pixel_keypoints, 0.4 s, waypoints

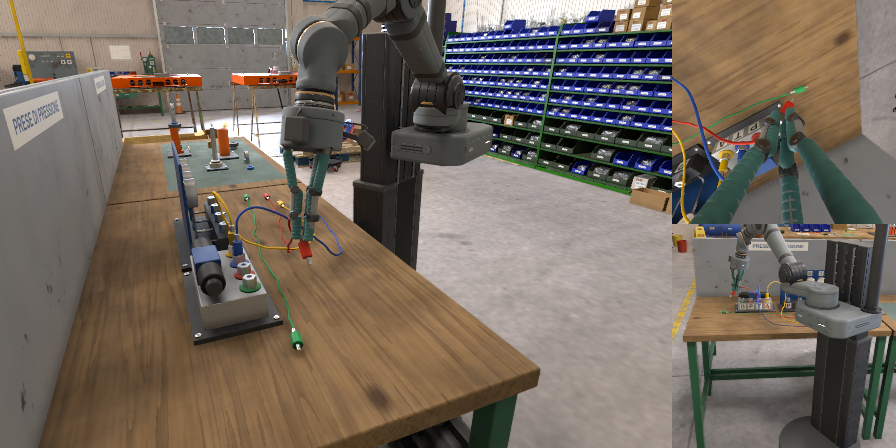R -53 14 701, -9 99 14, 65 16 -74, 10. Base. Camera 432, -1 -93 -36

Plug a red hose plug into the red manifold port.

R451387486429481518437489538 B500500500
